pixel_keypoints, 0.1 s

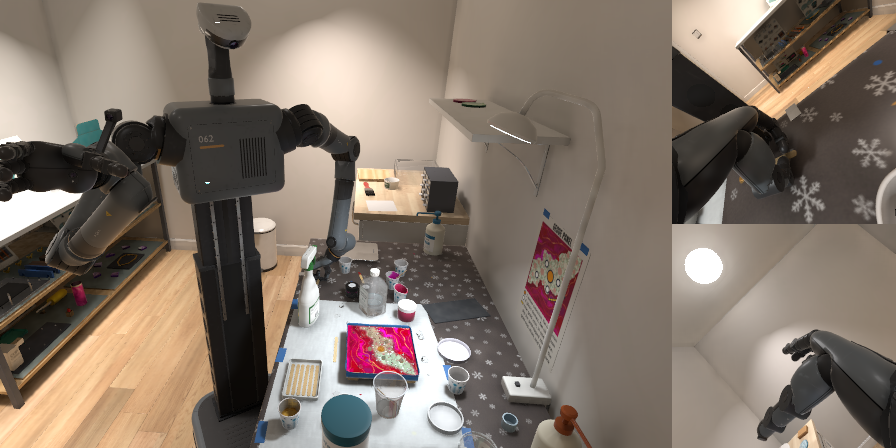R -329 -69 476, 73 24 -64, -67 4 -74, 96, tips 17 -13 122, 29 106 123, 6 107 125, -18 107 121. L -75 233 1599, -2 91 41, 100 5 -5, 0, tips 17 -33 108, 24 -53 110, 6 -44 68, -13 -41 61. Base. Camera 881, 2 -91 -42

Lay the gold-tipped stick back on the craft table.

R208396500 L481545500t500501500i500499500m500500500r500500500 B500500500
